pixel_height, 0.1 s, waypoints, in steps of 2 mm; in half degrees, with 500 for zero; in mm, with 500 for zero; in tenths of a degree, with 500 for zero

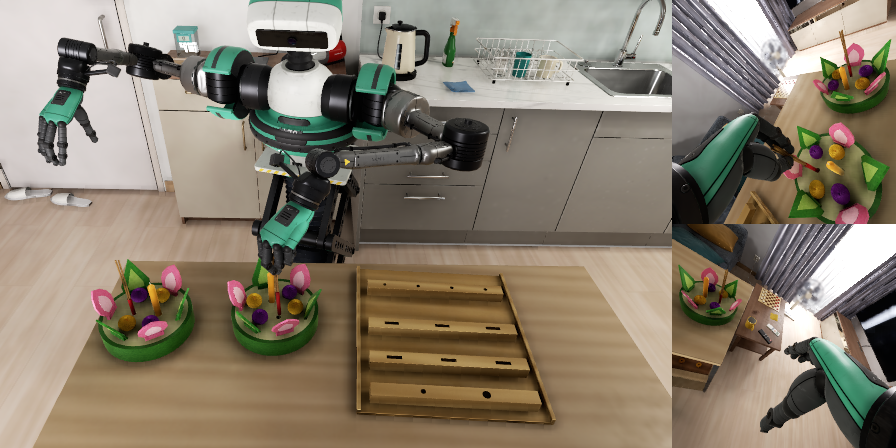R -592 538 988, 0 100 0, -26 0 -97, 96, tips 15 -12 123, 21 106 124, 4 106 125, -13 107 122, -28 104 102. L -96 619 688, -4 100 -3, 63 5 77, 0, tips 15 -39 124, 24 -55 126, 6 -51 125, -10 -41 61, -21 -40 55. Base. Camera 1630, 2 60 80, 100 -3 0

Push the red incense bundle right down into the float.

R076148546500500500500 L276265504499500501500t500496499i499504499m501500500r500501501l500500501 B500500500
